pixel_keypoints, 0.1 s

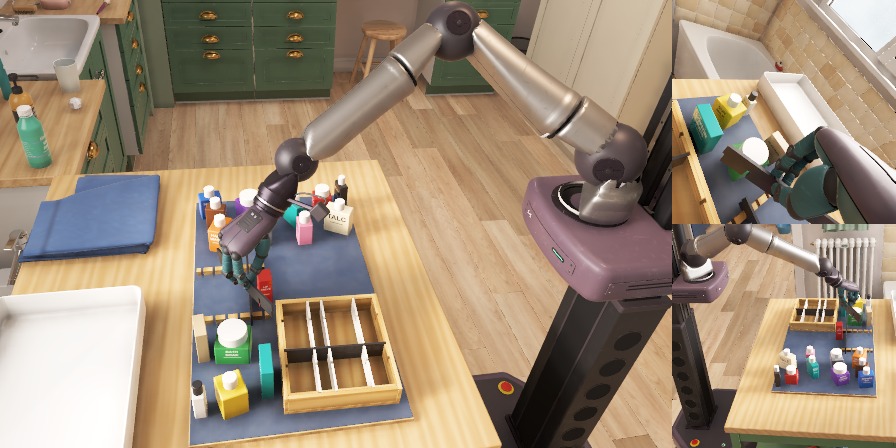R -162 100 1028, -9 79 60, -74 35 -57, 0, tips 15 38 123, 24 53 125, 6 53 125, -10 42 56, -22 42 51. Base. Camera 872, 6 -78 -63

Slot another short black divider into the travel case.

R433518483435592484428601481t501509497i499496498m500496498r499500499l501500501 B500500500
